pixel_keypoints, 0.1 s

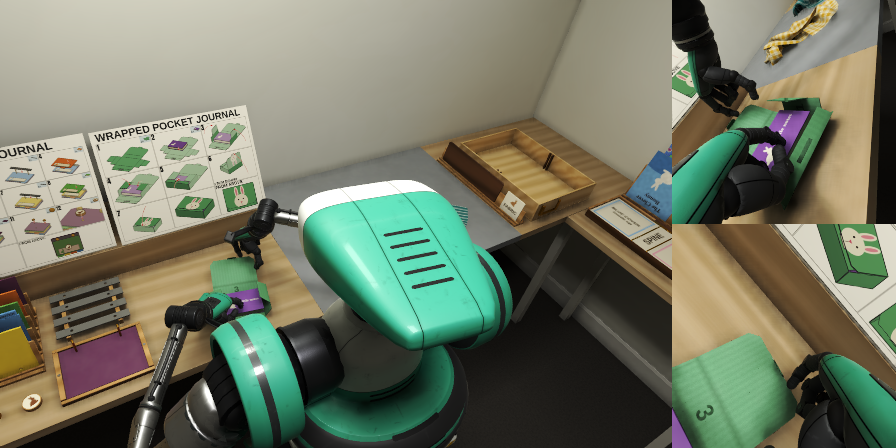R -249 106 1371, 5 83 55, -70 -37 62, 43, tips 15 8 117, 14 89 119, 6 44 74, -10 41 66, -21 39 60. L -287 257 1241, -6 65 76, -33 70 -63, 0, tips 33 -78 95, 29 -110 121, 5 -40 64, -10 -38 59, -22 -38 54. Base. Camera 1066, 10 -74 -67

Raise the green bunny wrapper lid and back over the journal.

R406499481419559484407546480t500500500i502494500m500500501l501500500 L385612508387656504390647505t500500500i501506503m500500500r500500500l500500500 B500500500
